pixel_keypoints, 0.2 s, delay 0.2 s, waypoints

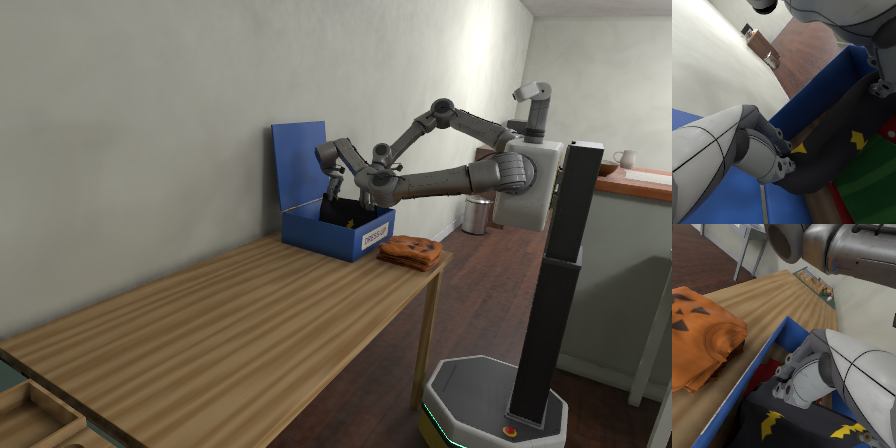R 141 -67 1831, -7 95 31, -48 24 -84, 0, tips 16 38 135, 26 52 135, 9 54 136, -11 50 131. L -18 -112 1909, -22 90 37, -48 23 -84, 0, tips 17 -40 134, 26 -55 136, 4 -56 135, -11 -52 132. Base. Camera 1426, 7 -95 -31

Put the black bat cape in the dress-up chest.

R532444492530486491528488491t507547475i492476487m496487493r500495498 L496432492490472492492471492t506457477i492526486m501512493r500500500 B500500500
